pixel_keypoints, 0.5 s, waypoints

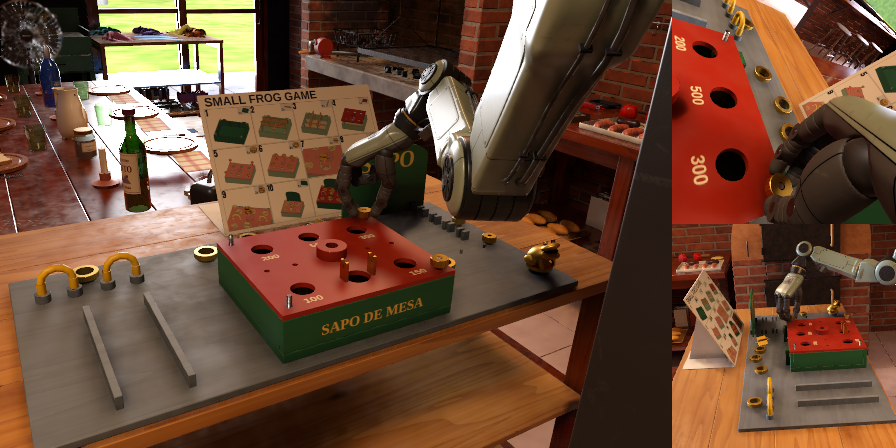R 54 -30 1116, -3 92 39, -97 -13 23, 19, tips 19 37 148, 31 75 150, 8 75 150, -13 49 74. Base. Camera 522, 3 -92 -39

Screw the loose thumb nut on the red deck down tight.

R531382500532478496525472504t501510498i499495499m500495498r500502495 B501500500
